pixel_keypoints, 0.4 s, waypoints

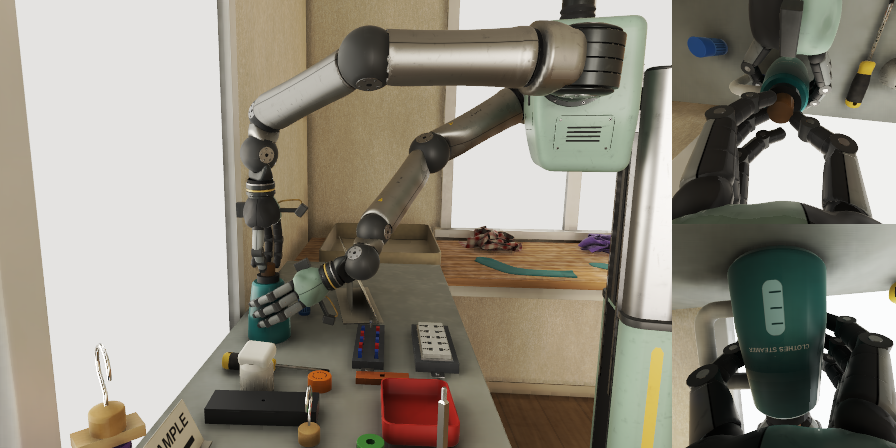R -153 179 1094, -88 43 19, -13 17 -98, 72, tips 0 -47 145, 23 46 146, 0 43 147, -23 36 146. L -154 83 1074, 1 97 25, -11 25 -96, 21, tips 0 15 143, 23 -17 146, 0 -23 147, -23 -4 141. Base. Camera 436, 0 -99 -17

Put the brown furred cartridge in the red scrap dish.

R477588500434612494425630507t500542489i500470495m500472495r500481496 L425447493425533500429528487t500471483i500521491m500529489r500504499 B500500500
